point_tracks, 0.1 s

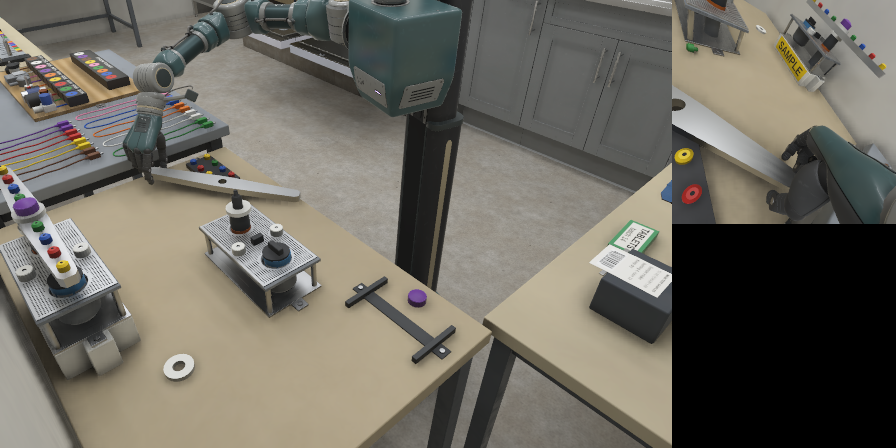R -435 -125 1208, 1 79 61, -21 60 -77, 29, tips 15 16 124, 15 77 125, 6 43 74, -10 40 66, -21 39 59. Base. Camera 1458, -1 -80 -60
0: (143.7, 126.8, 1.135)
1: (160.8, 166.6, 1.227)
2: (150.8, 177.1, 1.189)
3: (0.015, 0.016, 0.124)
4: (0.015, 0.077, 0.125)
5: (0.006, 0.043, 0.074)
6: (-0.010, 0.040, 0.066)
7: (-0.021, 0.039, 0.059)
base: (0.000, 0.000, 0.000)

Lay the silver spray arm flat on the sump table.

0: (144.0, 126.7, 1.135)
1: (160.6, 166.9, 1.226)
2: (151.6, 176.5, 1.191)
3: (0.015, 0.020, 0.124)
4: (0.015, 0.073, 0.125)
5: (0.006, 0.044, 0.074)
